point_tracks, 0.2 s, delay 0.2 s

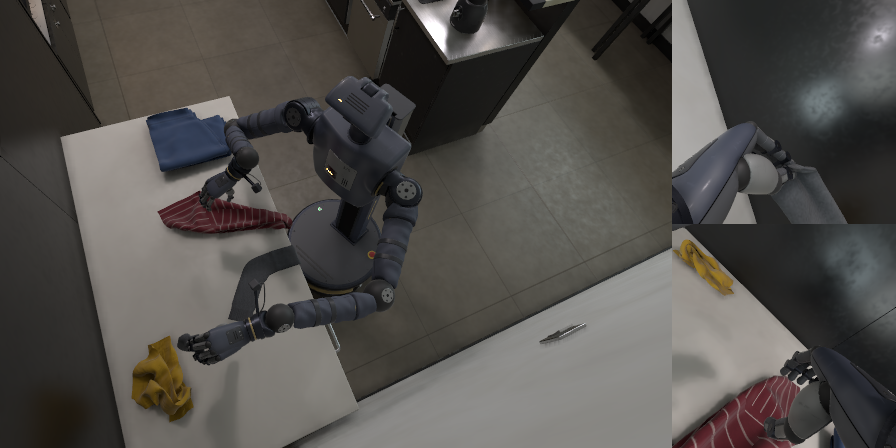R -415 -73 1408, -27 46 85, -80 39 -46, 61, tips 15 9 124, 21 85 126, 4 85 125, -13 86 122, -28 88 109. L -355 300 988, -85 36 37, 39 -3 92, 0, tips 17 -41 125, 22 -53 126, 8 -49 125, -13 -47 121, -27 -49 109. Base. Camera 2252, 11 -41 -90
0: (218.7, 184.0, 1.306)
1: (228.5, 198.3, 1.427)
2: (207.3, 206.6, 1.389)
3: (0.015, 0.009, 0.124)
4: (0.021, 0.085, 0.126)
5: (0.004, 0.085, 0.125)
6: (-0.013, 0.086, 0.122)
7: (-0.028, 0.088, 0.109)
10: (229.1, 330.7, 0.943)
11: (195.6, 342.1, 0.997)
12: (189.8, 344.6, 0.979)
13: (0.017, -0.041, 0.125)
14: (0.022, -0.053, 0.126)
15: (0.008, -0.049, 0.125)
16: (-0.013, -0.047, 0.121)
17: (-0.027, -0.049, 0.109)
base: (0.000, 0.000, 0.000)

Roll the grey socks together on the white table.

0: (218.7, 184.1, 1.306)
1: (228.5, 198.4, 1.426)
2: (207.3, 206.7, 1.389)
7: (-0.028, 0.087, 0.109)
10: (238.2, 350.4, 0.929)
11: (203.8, 358.0, 0.986)
12: (197.9, 360.6, 0.968)
13: (0.022, -0.086, 0.098)
14: (0.019, -0.026, 0.112)
15: (0.005, -0.039, 0.119)
17: (-0.027, -0.048, 0.109)
